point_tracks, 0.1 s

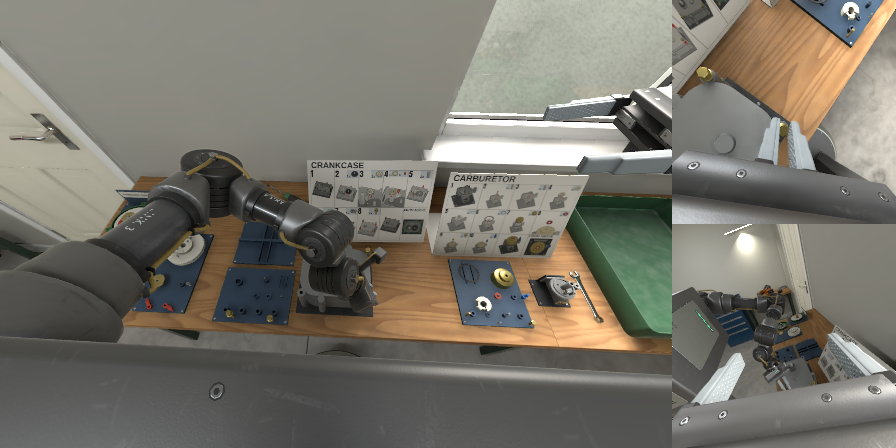R 309 -116 320, -96 1 28, 18 -77 61, 110. L 86 171 626, 43 37 82, 36 77 -53, 12. Base. Head 3 56. Camera 750, 0 -56 -83
0: (698.2, 123.3, 0.286)
1: (595.2, 165.5, 0.280)
2: (553.1, 110.2, 0.360)
10: (351.0, 281.9, 0.528)
11: (371.6, 295.7, 0.618)
12: (366.1, 284.2, 0.635)
base: (0.000, 0.000, 0.000)
head: (0.051, 0.979)

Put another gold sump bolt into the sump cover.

10: (351.0, 282.7, 0.532)
11: (370.4, 294.1, 0.625)
12: (367.0, 287.0, 0.636)
head: (0.050, 0.978)
